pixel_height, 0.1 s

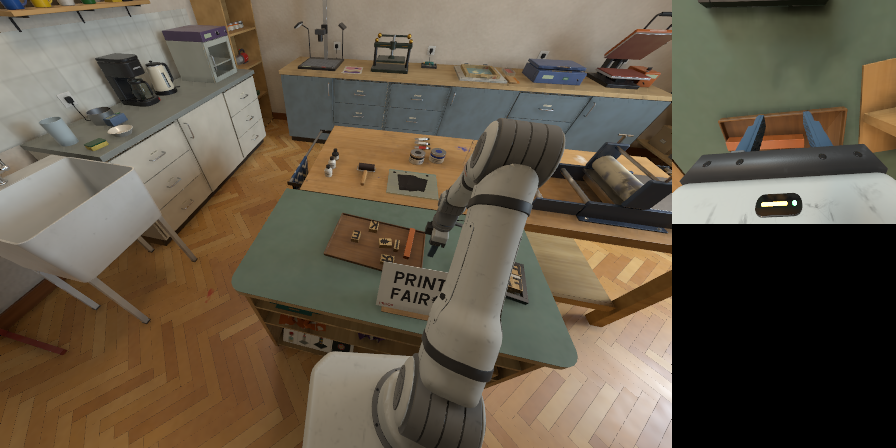R 360 697 539, 1 100 0, -34 0 -94, 54. Base. Camera 769, 0 73 69, 100 0 0

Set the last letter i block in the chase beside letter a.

R413242070500498501500 B500500500
